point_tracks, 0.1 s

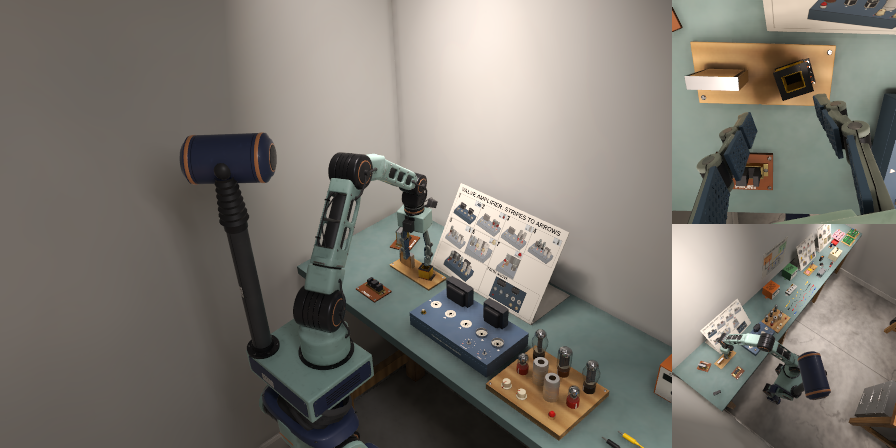R 264 104 2177, 11 81 57, 81 25 -52, 65. Base. Camera 1420, -10 -83 -55
0: (414.2, 225.0, 2.109)
1: (404.6, 251.3, 2.199)
2: (427.5, 258.5, 2.155)
base: (0.000, 0.000, 0.000)

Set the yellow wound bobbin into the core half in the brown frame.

0: (422.1, 225.6, 2.120)
1: (411.6, 252.5, 2.208)
2: (435.1, 259.0, 2.165)
